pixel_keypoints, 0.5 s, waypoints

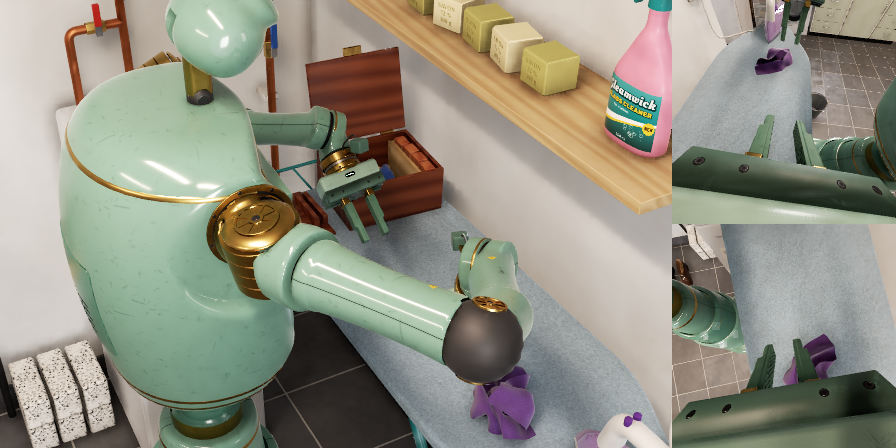R 193 161 1512, -9 49 87, 89 -36 29, 26. L 66 14 1687, 42 88 -22, -90 36 -27, 28. Base. Camera 2016, -1 -82 -58

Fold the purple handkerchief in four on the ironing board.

R637602500 L504456498527542482550528488
